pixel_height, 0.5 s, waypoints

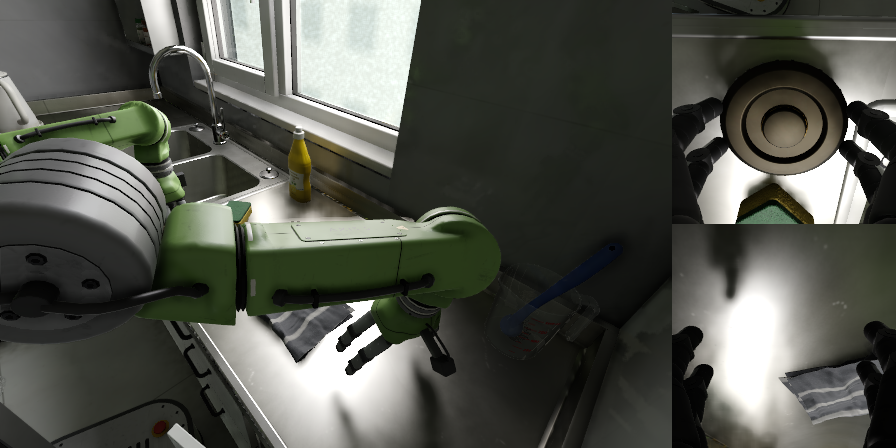R 104 446 300, -9 97 23, -91 1 -42, 126, tips 18 -72 147, 18 72 147, -18 72 147, -18 -72 147. L -369 472 610, -1 100 0, -68 0 73, 98, tips 19 57 147, 18 -57 147, -18 -57 147, -18 57 147. Camera 513, 3 59 81, 100 -5 0

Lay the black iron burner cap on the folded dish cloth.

R385339068t500500500i500500500m500500500r500500500 L231253055500500499485t500481501i500528499m500529500r500470499
